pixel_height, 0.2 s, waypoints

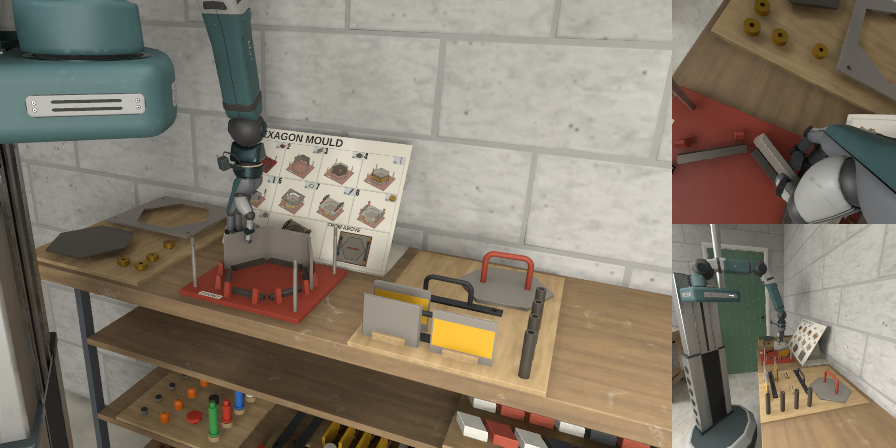R -163 473 1159, 43 80 -43, -57 60 56, 0, tips 21 62 112, 24 76 97, 5 77 103. Base. Camera 553, 1 35 94, 100 -3 0

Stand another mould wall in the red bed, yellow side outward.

R253239077500500500500t502513489i500498500m500498500 B500500500
